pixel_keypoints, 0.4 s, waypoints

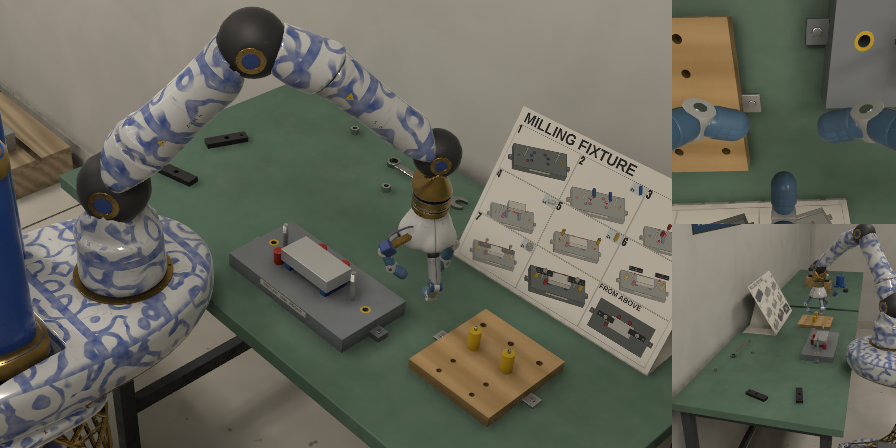R 139 94 1697, -4 79 61, -20 -60 77, 47, tips 0 -33 133, 27 16 132, -27 16 133. Base. Camera 1196, 4 -80 -60

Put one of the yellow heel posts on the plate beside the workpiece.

R643537485640642487628605484t500503499i497498499m503498499
